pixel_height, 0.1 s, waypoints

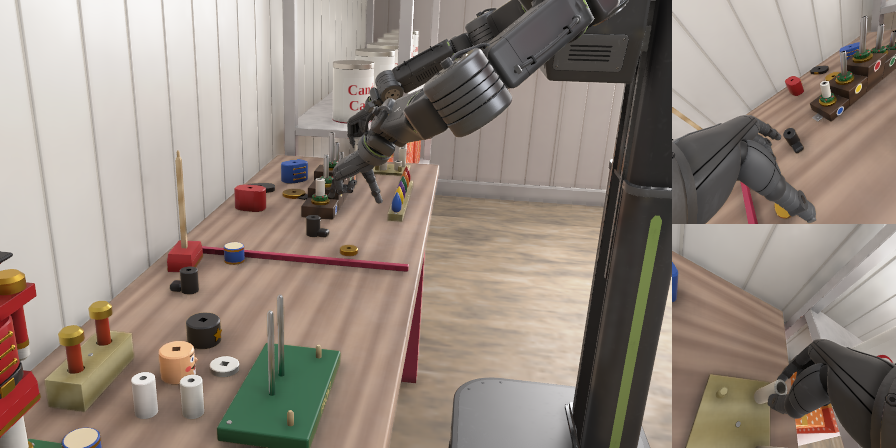R 69 444 1890, 0 100 0, -75 1 66, 9, tips 13 23 105, 13 52 105, 6 37 57, -8 33 51, -18 33 46. L 43 404 1272, 11 96 25, 93 -2 -36, 61, tips 13 10 103, 12 -89 104, 5 -36 62, -8 -34 56, -18 -33 50. Base. Camera 507, 0 34 94, 100 -1 0

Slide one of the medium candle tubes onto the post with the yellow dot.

R357136086500500500491t500506498i501493498m500500499r500500500l500501499 L354195104500499500501t500500500i500500500m500500500r500501499l500499499 B500499500
